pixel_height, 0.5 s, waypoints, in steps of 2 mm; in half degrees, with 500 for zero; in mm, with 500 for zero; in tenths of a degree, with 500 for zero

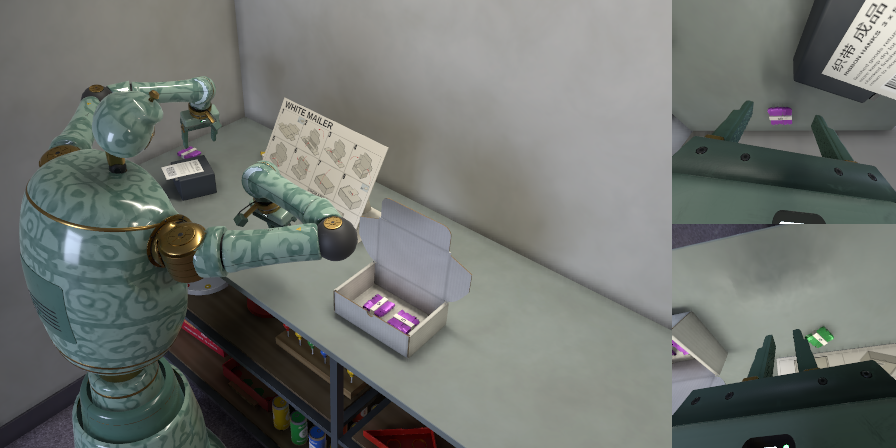R -144 1103 1429, 17 97 19, -76 0 65, 26. L -438 1124 1959, -16 95 25, -87 -2 -49, 82. Base. Camera 2053, 0 60 80, 100 1 0

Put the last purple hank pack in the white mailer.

R281236475502500499500 L188133453502462500503
